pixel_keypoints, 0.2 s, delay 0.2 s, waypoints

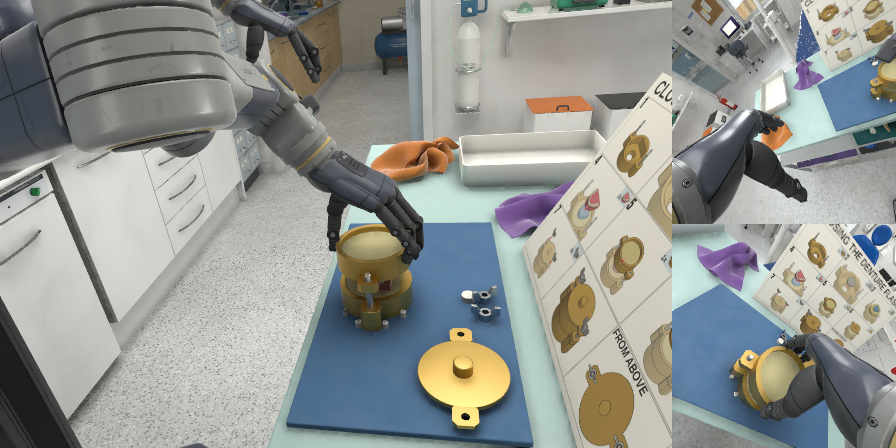R 49 27 652, 11 88 46, 97 -1 -22, 92, tips 18 -6 124, 26 101 124, 3 102 127, -15 95 122, -29 107 101. L -95 -253 849, 11 87 47, -99 13 -1, 96, tips 15 12 123, 21 -106 124, 4 -106 125, -13 -107 122, -28 -104 102. Base. Camera 433, -11 -87 -47

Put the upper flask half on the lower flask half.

R527417510501539506571540512t496514500i498486502m500491501r503488500l501500500 L433173499412290499478278500 B500500500
